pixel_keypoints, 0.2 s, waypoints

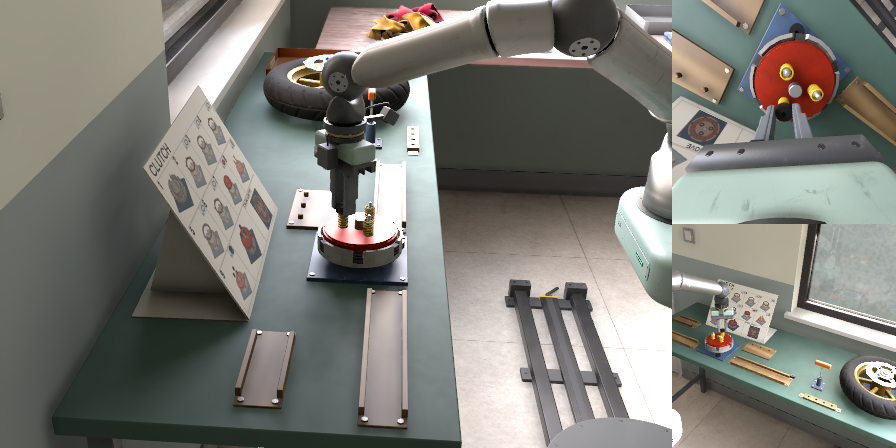R 13 -33 1409, -1 90 44, 58 37 -73, 23. Base. Camera 700, 2 -90 -44

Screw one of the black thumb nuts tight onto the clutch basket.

R507370500504463500507476500 B500500500
